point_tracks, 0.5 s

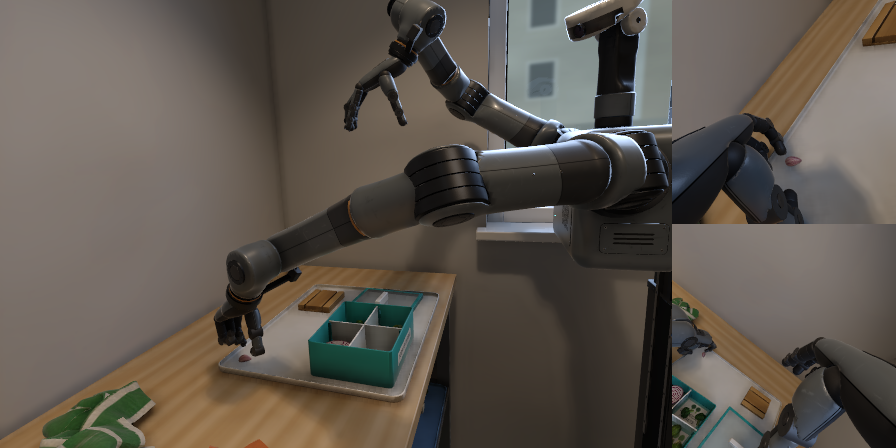R 86 -222 877, 6 98 19, -94 -1 35, 96, tips 17 -13 122, 29 106 123, 6 107 125, -18 107 121. L -179 255 809, 13 98 15, 68 2 -73, 27, tips 17 -16 109, 27 -75 110, 6 -44 75, -13 -40 67. Base. Camera 427, -6 -98 -19
0: (372.0, 63.0, 0.855)
1: (400.8, 119.0, 0.857)
2: (349.1, 123.2, 0.898)
3: (0.017, -0.013, 0.122)
4: (0.029, 0.106, 0.123)
5: (0.006, 0.107, 0.125)
6: (-0.018, 0.107, 0.121)
10: (236.0, 292.9, 0.791)
11: (252.0, 353.0, 0.792)
12: (239.7, 347.1, 0.826)
13: (0.017, -0.016, 0.109)
14: (0.027, -0.075, 0.110)
15: (0.006, -0.044, 0.075)
16: (-0.013, -0.040, 0.067)
base: (0.000, 0.000, 0.000)

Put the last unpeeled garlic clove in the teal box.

0: (372.2, 62.8, 0.855)
1: (400.9, 118.8, 0.856)
2: (349.2, 123.0, 0.898)
10: (232.6, 294.6, 0.802)
11: (243.0, 353.4, 0.810)
12: (236.3, 346.6, 0.840)
13: (0.017, -0.023, 0.107)
14: (0.026, -0.069, 0.108)
15: (0.006, -0.044, 0.076)
16: (-0.013, -0.040, 0.068)
